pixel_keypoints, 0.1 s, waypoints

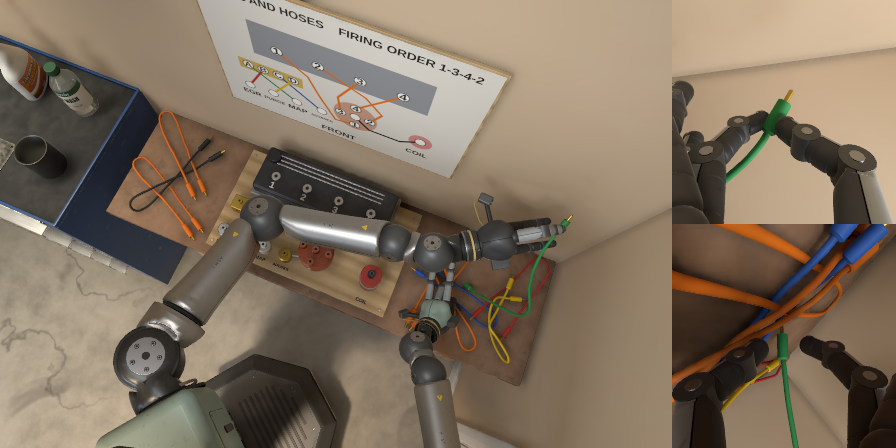R 304 187 1267, 52 -41 75, -24 -91 -33, 25, tips 0 -22 145, 23 102 130, 0 21 147, -23 100 132. L 414 11 896, 97 -19 -12, -15 -10 -98, 3, tips 0 2 139, 23 -78 145, 0 -19 149, -23 -78 145. Base. Camera 1309, 0 -29 -96

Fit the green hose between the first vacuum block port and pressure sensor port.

R610635508627610508625585505t500499500i500500500m500500500r500504496 L655524501720506504717508498t500473479m500561444r500500500 B500500500
